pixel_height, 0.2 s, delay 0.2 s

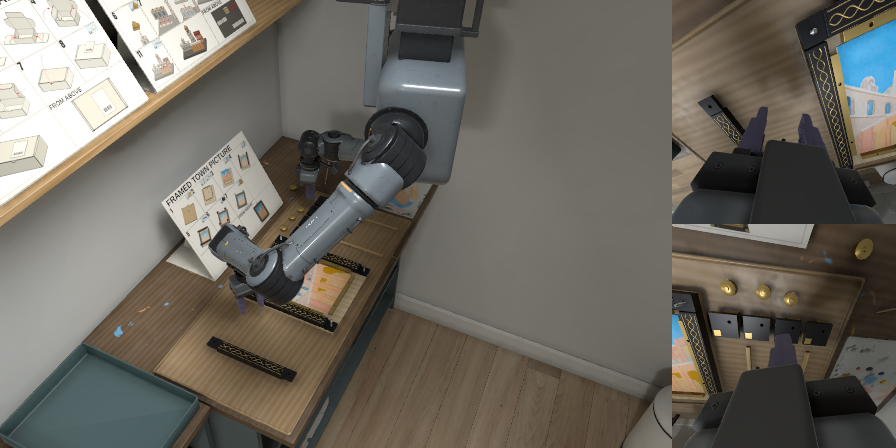R -62 1267 1523, 0 100 0, 14 0 99, 0. L -216 1290 1064, 0 100 0, 87 0 50, 46. Base. Camera 1370, 1 68 74, 100 -2 0

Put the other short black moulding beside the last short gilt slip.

R309194103 L247322077500466500500 B500500500
